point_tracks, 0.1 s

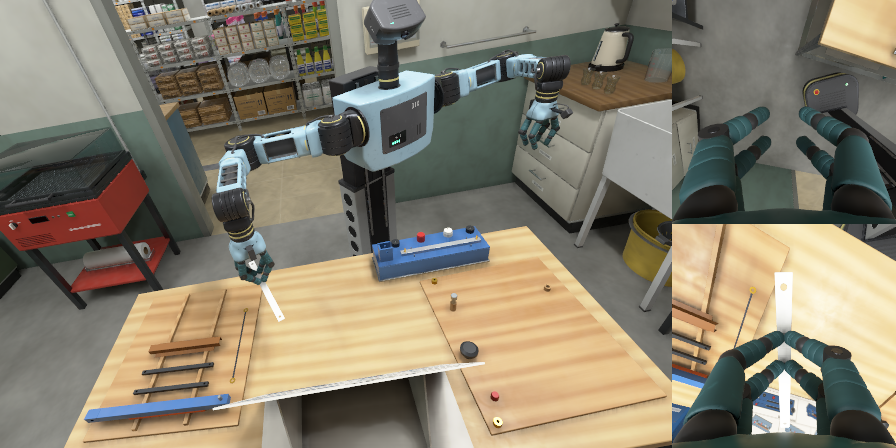R -203 132 887, 14 79 59, 87 -39 31, 0, tips 19 -7 131, 19 8 131, -19 8 131, -19 -7 131. L 649 -268 1100, 14 79 60, -93 32 -20, 29, tips 19 23 131, 19 -23 131, -19 -22 131, -19 22 131. Base. Camera 770, -14 -79 -60
0: (243.5, 238.4, 0.815)
1: (253.7, 275.4, 0.883)
2: (260.9, 272.0, 0.890)
3: (0.019, -0.007, 0.131)
4: (0.019, 0.008, 0.131)
5: (-0.019, 0.008, 0.131)
6: (-0.019, -0.007, 0.131)
10: (543.7, 103.2, 1.029)
11: (529.2, 142.3, 1.095)
12: (541.5, 138.3, 1.105)
13: (0.019, 0.023, 0.131)
14: (0.019, -0.023, 0.131)
15: (-0.019, -0.022, 0.131)
16: (-0.019, 0.022, 0.131)
base: (0.000, 0.000, 0.000)

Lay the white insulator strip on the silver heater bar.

0: (274.3, 233.2, 0.815)
1: (283.0, 270.8, 0.882)
2: (289.4, 266.7, 0.891)
3: (0.019, 0.003, 0.126)
4: (0.019, -0.007, 0.124)
5: (-0.019, -0.007, 0.124)
6: (-0.019, 0.007, 0.124)
10: (543.6, 103.2, 1.029)
11: (529.1, 142.3, 1.095)
12: (541.5, 138.2, 1.105)
15: (-0.019, -0.023, 0.131)
